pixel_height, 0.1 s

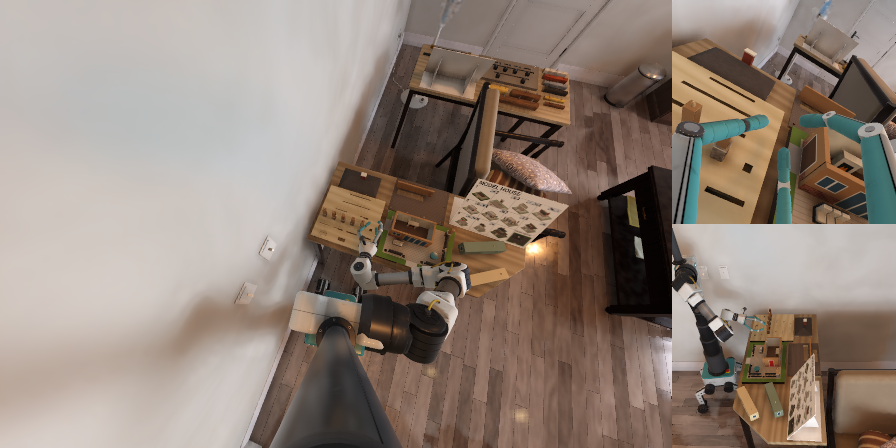R 194 1077 410, 31 37 87, 94 0 -34, 42, tips 0 -27 200, 24 14 200, -24 14 200. Base. Camera 1212, 0 93 36, 100 0 0

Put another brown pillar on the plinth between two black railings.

R363226104500500500500t500500500i500499500m500500500 B500500500
